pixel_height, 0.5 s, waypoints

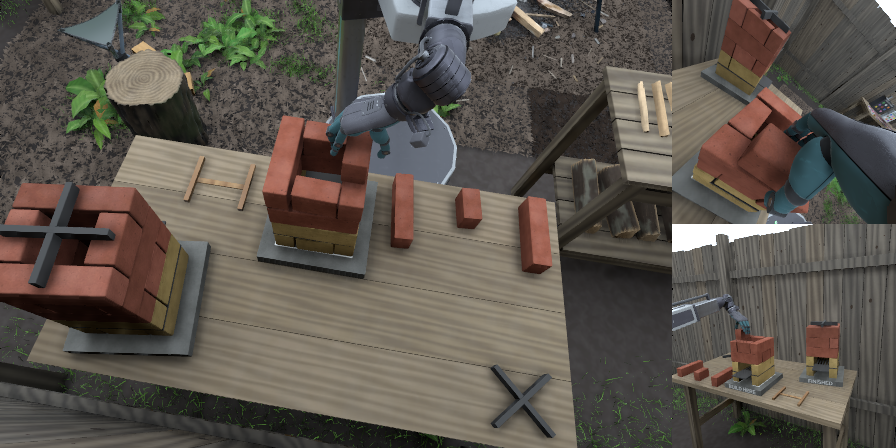R 70 643 473, 1 100 -1, -99 1 17, 79, tips 8 1 122, 21 94 122, 4 95 123, -13 95 119, -28 95 102. Base. Camera 990, 4 90 44, 100 -4 0

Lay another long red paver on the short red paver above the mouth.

R371134400500500500482t507515500i500491502m500493500r500495500l500496502 B500500500
